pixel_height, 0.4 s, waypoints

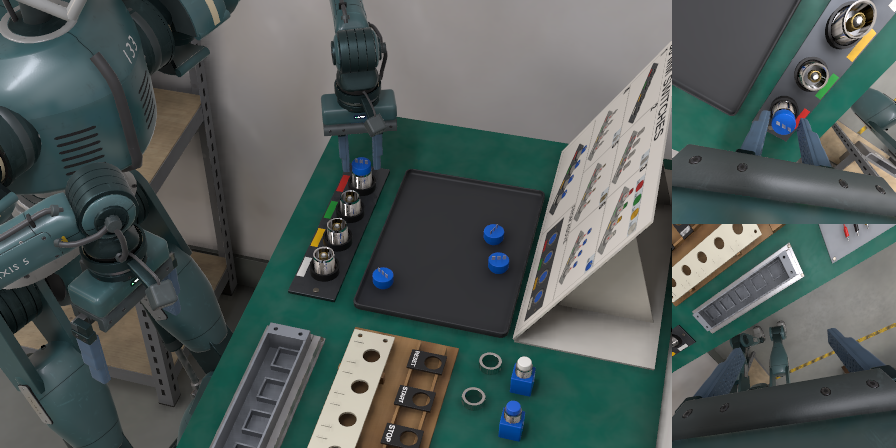R -270 954 839, 0 100 0, -57 0 -82, 110. L -11 1135 1350, 1 100 -1, -100 1 -6, 37. Base. Camera 1195, -3 68 73, 100 4 0

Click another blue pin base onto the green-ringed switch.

R136336240 L363149086500493500504
